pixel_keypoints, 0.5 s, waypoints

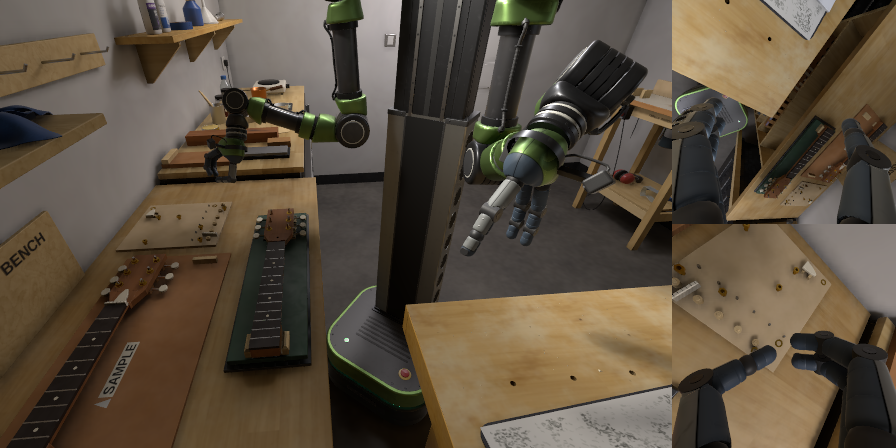R -375 -139 1015, -59 73 35, -65 -69 32, 13, tips 0 -16 130, 12 15 131, -12 14 130. L 231 21 469, -22 89 40, -78 8 -62, 126, tips 0 75 145, 12 -74 147, -12 -74 147. Base. Camera 557, -2 -83 -56

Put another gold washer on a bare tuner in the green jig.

R377379503372438506373428529t500499500i500500500m500500501 L698399500 B500500500
